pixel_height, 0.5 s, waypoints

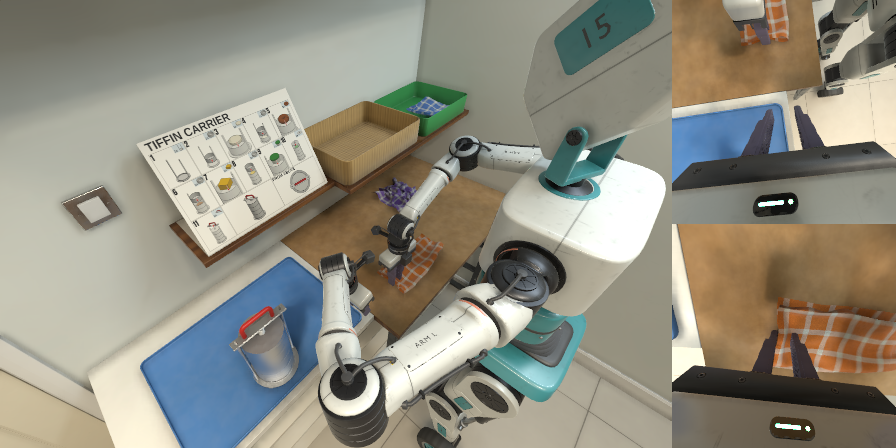R 162 887 651, 2 100 2, 75 -3 66, 25. L 29 784 483, 22 95 22, 71 0 -71, 39. Base. Camera 900, -3 69 73, 100 5 0

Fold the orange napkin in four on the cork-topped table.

R396277010500500500490 L359305115
